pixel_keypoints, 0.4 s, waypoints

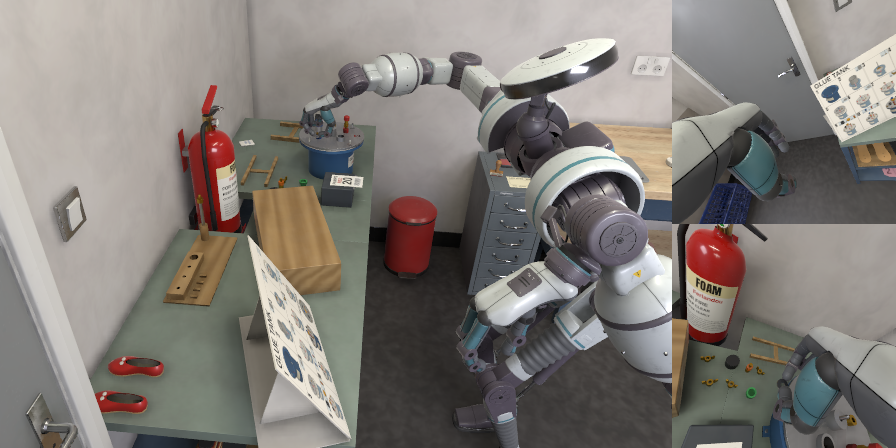R -69 -312 1875, -6 83 56, -89 -30 34, 4, tips 24 39 133, 27 73 136, 9 55 81. L 245 198 833, -3 83 56, 94 -16 29, 40, tips 21 -27 153, 30 -88 155, 6 -88 154. Base. Camera 1006, 3 -83 -56

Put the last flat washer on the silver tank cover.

R474310540475358541472356539t500504498i501496498m500500500 L669600500671678501635692500t500500500i500500500 B500500500
